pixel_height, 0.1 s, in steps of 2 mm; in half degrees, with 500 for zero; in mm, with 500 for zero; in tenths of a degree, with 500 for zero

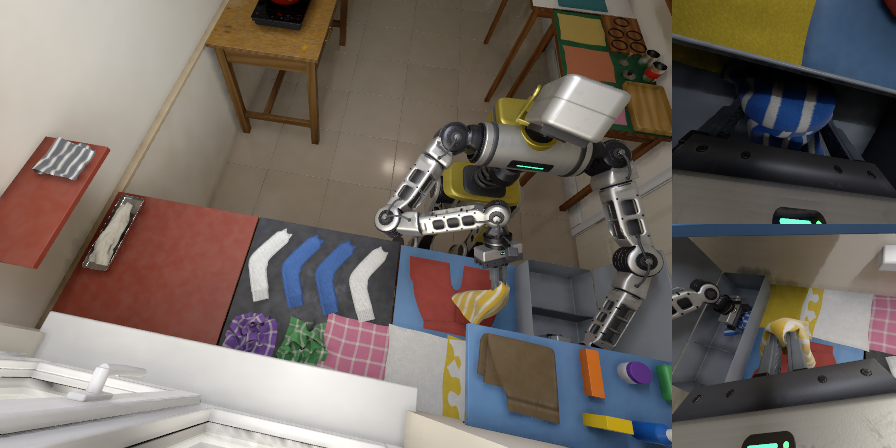R 465 874 240, 18 68 -71, -97 1 -24, 10. L 706 1178 77, -15 99 3, 19 0 98, 102. Base. Camera 1980, 2 90 44, 100 -2 0

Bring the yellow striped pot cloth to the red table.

R498284553500500500495 L536356400500500500499
